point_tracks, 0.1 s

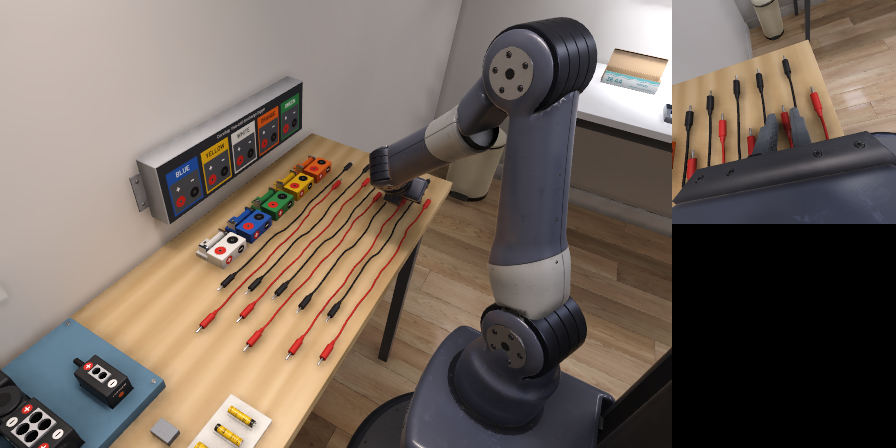R 163 -72 1004, 29 14 95, 87 36 -32, 20. Base. Camera 625, 7 -75 -66
0: (396.4, 180.3, 0.891)
1: (396.6, 189.3, 1.011)
2: (412.3, 195.1, 0.998)
base: (0.000, 0.000, 0.000)

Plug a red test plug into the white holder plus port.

0: (395.2, 184.1, 0.898)
1: (395.9, 192.7, 1.018)
2: (410.6, 198.2, 1.006)
